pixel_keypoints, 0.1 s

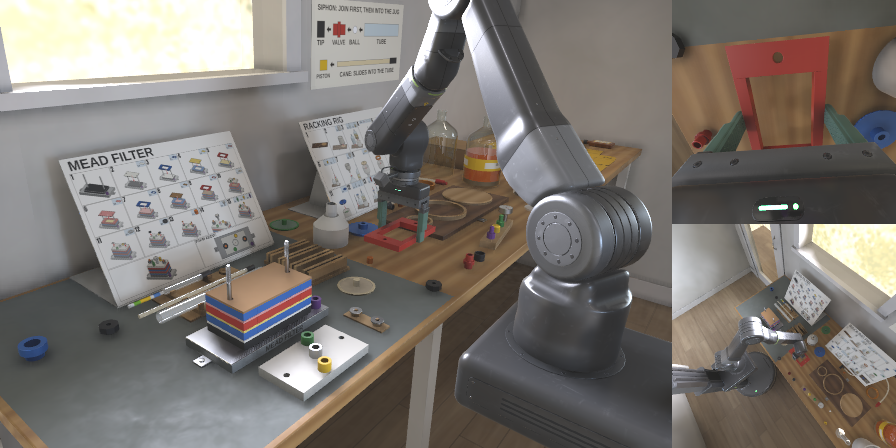R 153 16 1231, -2 93 36, -78 -24 58, 95. Base. Camera 522, 3 -93 -36

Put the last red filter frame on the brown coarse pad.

R554422457569507460532491456 B500500500
